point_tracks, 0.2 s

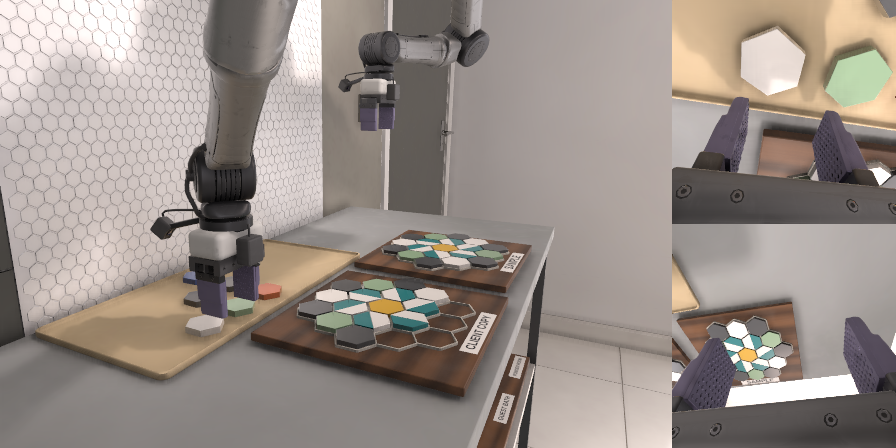R 100 -238 1172, 0 97 24, 47 -21 86, 94. L -146 103 676, 0 97 23, 47 -21 86, 57. Base. Camera 309, 0 -97 -23
0: (377.8, 71.6, 1.144)
1: (367.0, 124.7, 1.124)
2: (385.9, 123.1, 1.221)
10: (225.0, 212.6, 0.648)
11: (246.9, 288.4, 0.709)
12: (210.7, 307.2, 0.643)
base: (0.000, 0.000, 0.000)

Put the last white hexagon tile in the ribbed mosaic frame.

0: (377.8, 71.6, 1.144)
1: (367.1, 124.7, 1.123)
2: (385.9, 123.1, 1.221)
10: (202.2, 219.0, 0.652)
11: (225.8, 293.8, 0.713)
12: (187.7, 313.0, 0.647)
